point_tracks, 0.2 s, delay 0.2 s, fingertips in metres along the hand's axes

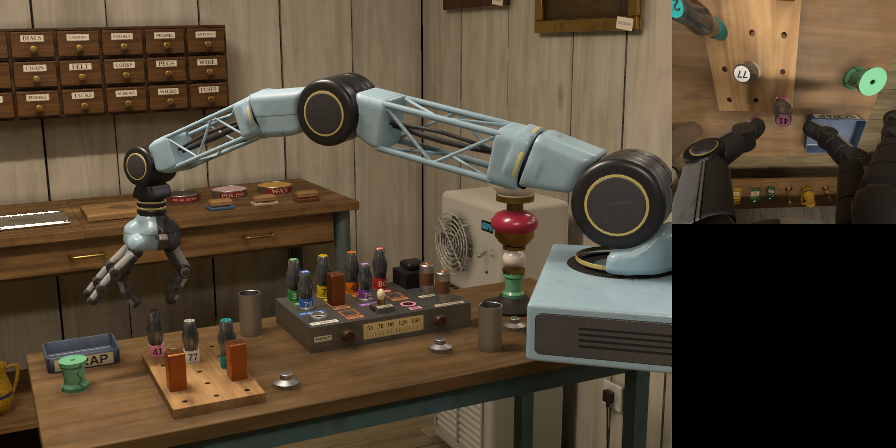R -383 151 1802, -3 98 20, -93 5 -38, 51, tips 0 -38 176, 30 124 157, 0 36 178, -30 125 157. Base. Camera 669, -3 -98 -21
0: (151.2, 239.0, 1.778)
1: (169.0, 293.5, 1.816)
2: (134.9, 296.3, 1.789)
3 thumb: (0.000, -0.038, 0.176)
4 index: (0.030, 0.124, 0.157)
5 middle: (0.000, 0.036, 0.178)
6 ring: (-0.030, 0.125, 0.157)
base: (0.000, 0.000, 0.000)

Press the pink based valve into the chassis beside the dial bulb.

0: (151.7, 253.1, 1.786)
1: (166.7, 307.5, 1.820)
2: (138.7, 310.0, 1.798)
3 thumb: (0.000, -0.031, 0.176)
4 index: (0.030, 0.125, 0.157)
5 middle: (0.000, 0.030, 0.178)
